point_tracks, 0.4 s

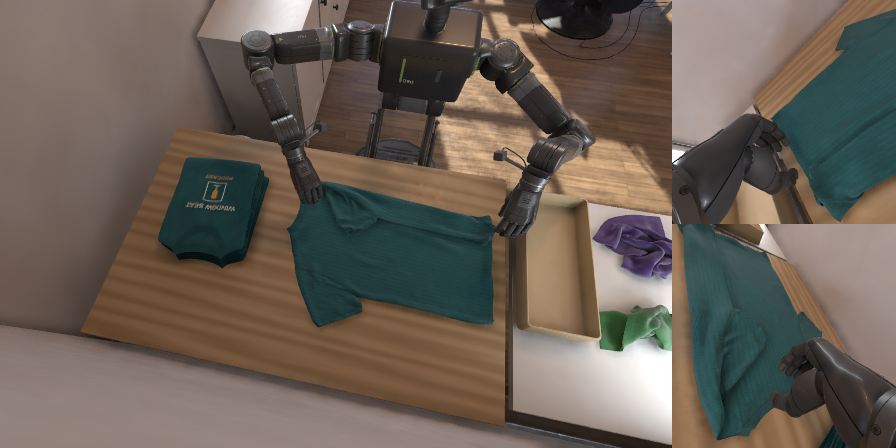R -74 -105 1097, 1 40 92, 47 81 -36, 33, tips 15 23 125, 21 70 125, 4 71 125, -12 71 122, -27 73 109. L 467 -7 978, 2 38 93, 34 -87 35, 36, tips 15 -22 124, 21 -72 126, 4 -72 125, -12 -73 122, -27 -75 109. Base. Camera 1070, -1 -40 -92
0: (308.6, 169.7, 0.987)
1: (308.1, 183.8, 1.106)
2: (315.4, 196.6, 1.087)
3: (0.015, 0.023, 0.125)
4: (0.021, 0.070, 0.125)
5: (0.004, 0.071, 0.125)
6: (-0.012, 0.071, 0.122)
7: (-0.027, 0.073, 0.109)
10: (519.4, 202.1, 0.867)
11: (501.1, 212.0, 0.988)
12: (497.7, 229.0, 0.968)
13: (0.015, -0.022, 0.124)
14: (0.021, -0.072, 0.126)
15: (0.004, -0.072, 0.125)
16: (-0.012, -0.073, 0.122)
17: (-0.027, -0.075, 0.109)
base: (0.000, 0.000, 0.000)

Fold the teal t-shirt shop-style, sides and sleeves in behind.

0: (313.7, 173.5, 0.974)
1: (314.5, 186.8, 1.094)
2: (318.0, 201.1, 1.074)
4: (0.021, 0.070, 0.126)
5: (0.004, 0.071, 0.126)
6: (-0.013, 0.070, 0.122)
10: (519.3, 202.3, 0.867)
11: (501.1, 212.0, 0.988)
12: (497.7, 229.2, 0.969)
17: (-0.028, -0.075, 0.109)
